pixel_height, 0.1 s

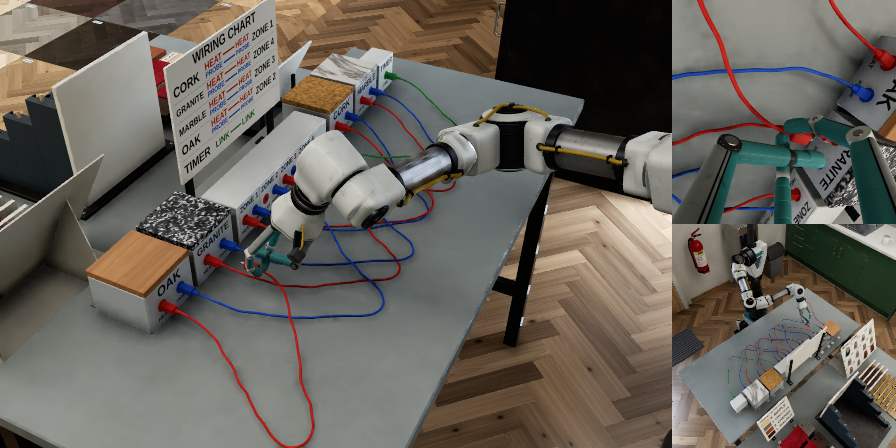R -122 866 962, -40 89 22, -78 -45 44, 23, tips 0 38 172, 6 3 199, -8 3 199. Base. Camera 936, 0 62 78, 100 0 0

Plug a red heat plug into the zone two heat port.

R274244071501498500501t500500500i484498494m515498495 B500500500
